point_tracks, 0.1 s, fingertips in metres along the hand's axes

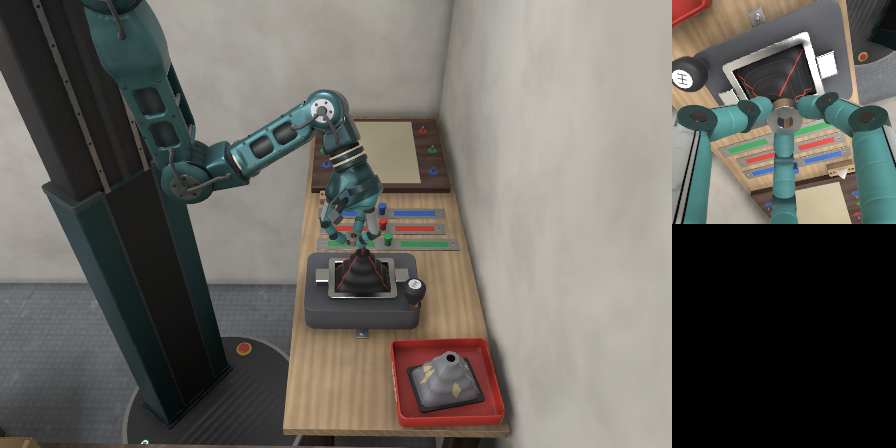R 33 21 997, 1 74 67, -63 -52 58, 24, tips 0 -20 151, 18 11 152, -17 10 152. Base. Camera 883, -1 -74 -67
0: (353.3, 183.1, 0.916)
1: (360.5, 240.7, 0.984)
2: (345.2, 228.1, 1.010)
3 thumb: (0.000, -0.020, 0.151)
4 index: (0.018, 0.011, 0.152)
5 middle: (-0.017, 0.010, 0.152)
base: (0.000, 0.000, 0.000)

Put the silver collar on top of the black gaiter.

0: (363.7, 178.2, 0.923)
1: (367.4, 233.5, 0.996)
2: (357.2, 225.3, 1.012)
3 thumb: (0.000, -0.013, 0.148)
4 index: (0.009, 0.005, 0.147)
5 middle: (-0.007, 0.004, 0.147)
